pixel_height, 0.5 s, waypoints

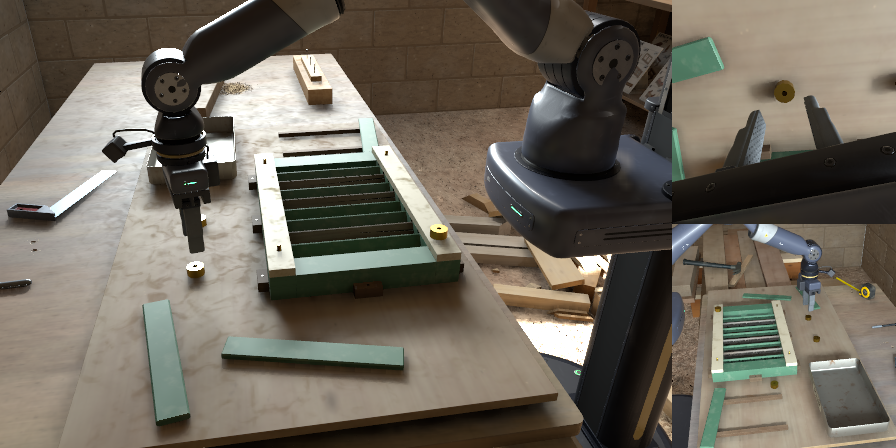R -206 424 736, 0 100 0, -37 0 93, 43. Base. Camera 520, 0 48 88, 100 0 0

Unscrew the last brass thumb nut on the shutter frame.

R264211130500586500500 B500500500
